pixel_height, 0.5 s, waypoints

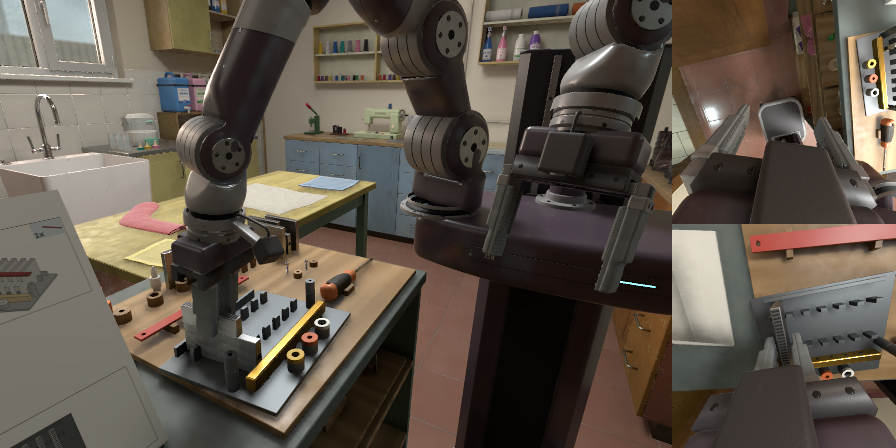R -156 279 424, -10 99 4, 40 0 92, 24. L 206 151 332, -22 96 -19, -64 0 77, 94. Base. Camera 365, 0 33 94, 100 -1 0

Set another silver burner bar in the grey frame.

R211282136500502500500 L545259214 B500500500
